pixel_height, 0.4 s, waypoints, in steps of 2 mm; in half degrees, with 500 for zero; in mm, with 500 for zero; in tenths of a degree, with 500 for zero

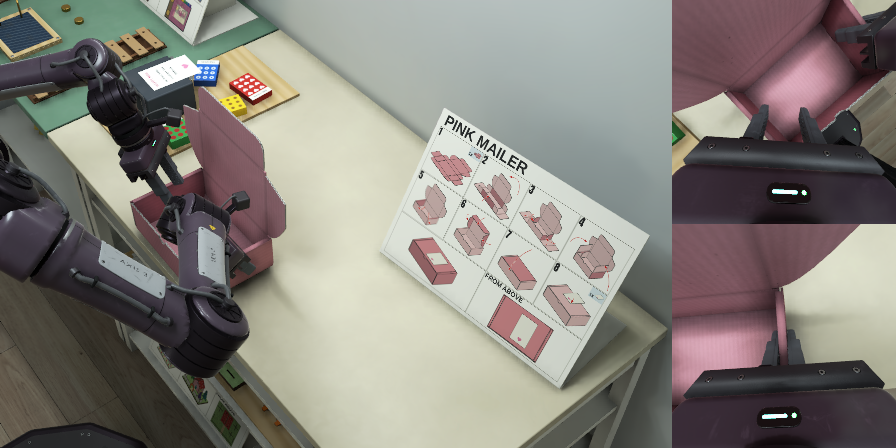R -168 1240 1078, 40 87 30, 61 0 -80, 9. L -307 1175 1207, 37 92 -6, -16 0 -99, 44. Base. Camera 2090, 0 73 69, 100 0 0

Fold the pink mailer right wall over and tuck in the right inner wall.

R251242425500498500491 L154160459500476500500 B500501500
